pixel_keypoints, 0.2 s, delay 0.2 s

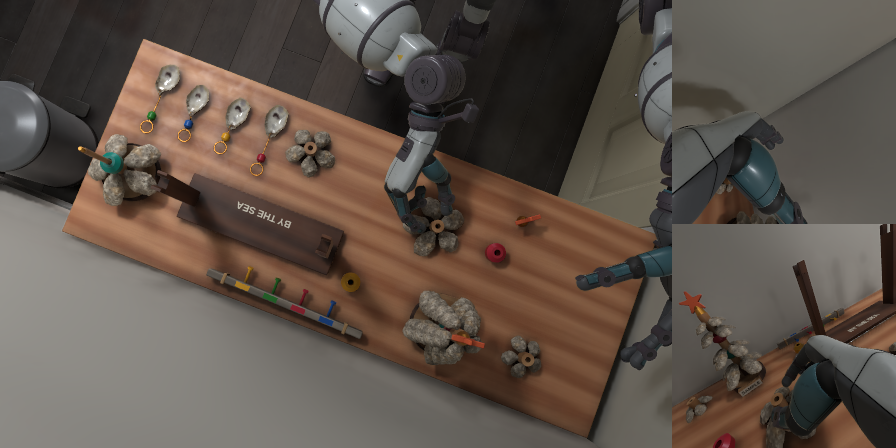R 179 -15 1108, 45 72 52, -84 54 -3, 22, tips 21 29 153, 23 87 155, 9 54 93. L 387 132 823, -80 59 10, -59 -77 -23, 119, tips 21 14 152, 30 -130 154, 6 -130 154. Base. Camera 1166, 0 -8 -100

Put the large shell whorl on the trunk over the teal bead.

R573424509605490508591505509t500506500i501493500m500500500 L848565500i500500500m500500500 B500500500
